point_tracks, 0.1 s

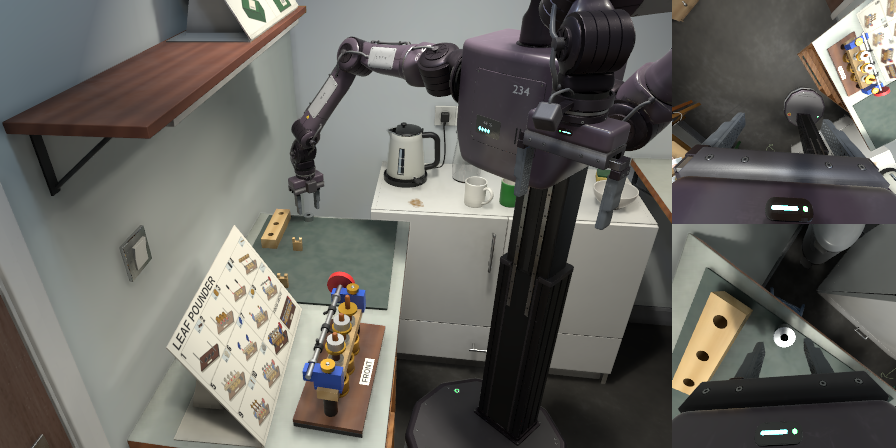R -94 -55 1777, 4 85 52, 85 -31 43, 56. L 302 -30 707, 4 85 52, -63 -38 68, 110. Base. Camera 930, -4 -85 -52
0: (304.6, 174.8, 1.715)
1: (297.4, 210.0, 1.761)
2: (316.9, 203.5, 1.793)
10: (577.1, 115.4, 0.644)
11: (517.7, 184.7, 0.751)
12: (606.5, 219.2, 0.663)
base: (0.000, 0.000, 0.000)

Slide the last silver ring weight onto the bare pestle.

0: (304.8, 177.8, 1.721)
1: (297.6, 212.8, 1.767)
2: (317.0, 206.3, 1.799)
10: (577.3, 115.2, 0.644)
11: (517.9, 184.5, 0.751)
12: (606.6, 219.0, 0.663)
